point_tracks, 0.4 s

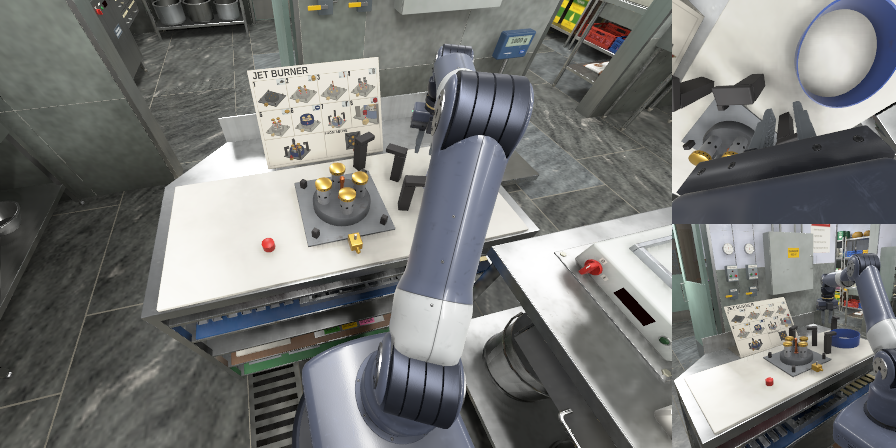R 247 -209 776, -1 60 80, 97 19 -13, 28. Base. Head -14 52. Camera 647, 0 -61 -79
0: (436.7, 107.8, 0.680)
1: (414.9, 146.5, 0.779)
2: (432.4, 149.2, 0.773)
base: (0.000, 0.000, 0.000)
head: (-0.244, 0.909)

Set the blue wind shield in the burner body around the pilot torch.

0: (443.5, 124.9, 0.735)
1: (422.5, 159.8, 0.832)
2: (438.9, 161.7, 0.827)
